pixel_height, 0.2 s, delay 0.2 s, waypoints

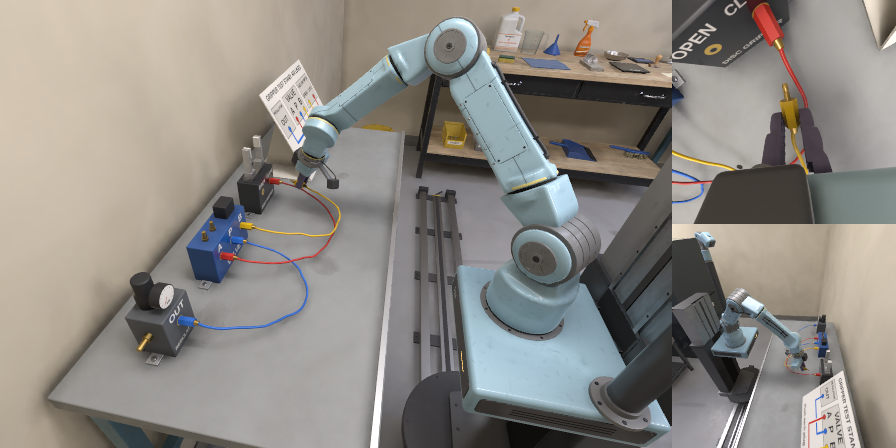R -79 523 844, -32 93 18, 49 0 87, 15. Camera 608, 2 62 79, 100 -4 0

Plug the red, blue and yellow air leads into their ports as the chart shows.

R294184079500481500485
